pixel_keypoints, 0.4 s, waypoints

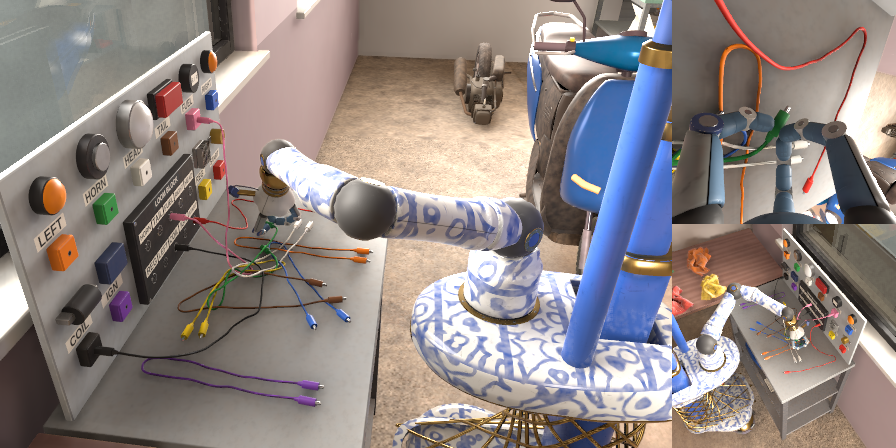R -153 -2 1383, -16 52 84, 51 -69 52, 11, tips 0 -21 132, -2 4 131, -14 7 130. Base. Camera 742, 1 -86 -51

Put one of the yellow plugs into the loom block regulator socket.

R432455540427500540431491535t500505498i497493495m503499498 B500500500
